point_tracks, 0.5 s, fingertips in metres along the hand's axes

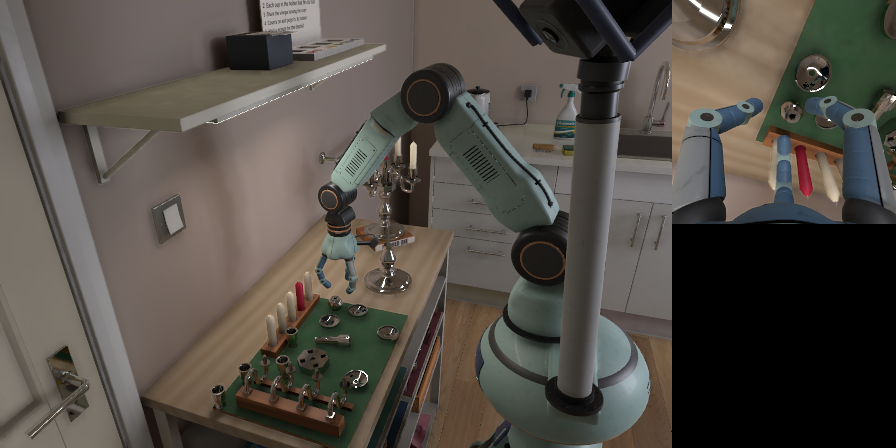R 15 155 1281, 4 90 43, -48 39 -78, 55, tips 0 -36 146, 31 18 146, -30 18 146. Base. Camera 775, -4 -90 -43
0: (338.8, 241.4, 1.230)
1: (347.1, 274.8, 1.311)
2: (333.7, 288.7, 1.252)
3 thumb: (0.000, -0.036, 0.146)
4 index: (0.031, 0.018, 0.146)
5 middle: (-0.030, 0.018, 0.146)
base: (0.000, 0.000, 0.000)

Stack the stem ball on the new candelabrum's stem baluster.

0: (331.0, 250.0, 1.223)
1: (339.7, 282.8, 1.304)
2: (326.2, 297.4, 1.245)
5 middle: (-0.031, 0.018, 0.146)
